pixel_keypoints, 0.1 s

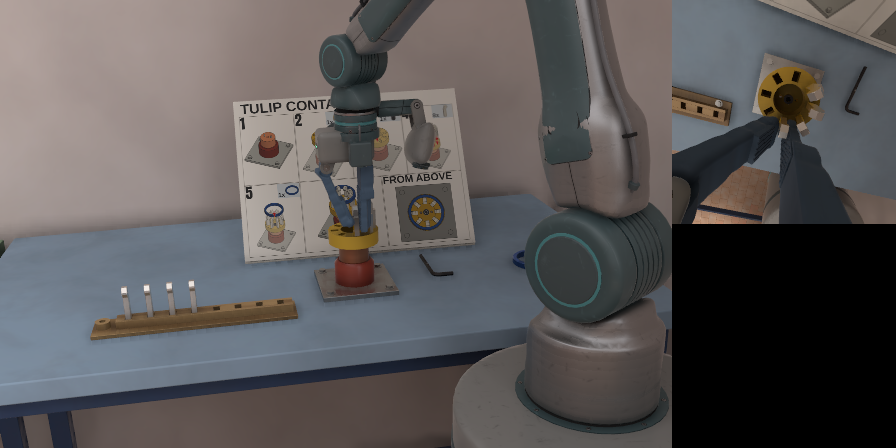R 36 -3 1182, 4 94 33, 99 -9 12, 9. Camera 491, -4 -95 -32

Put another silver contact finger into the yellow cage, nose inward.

R519385501509499500535495501
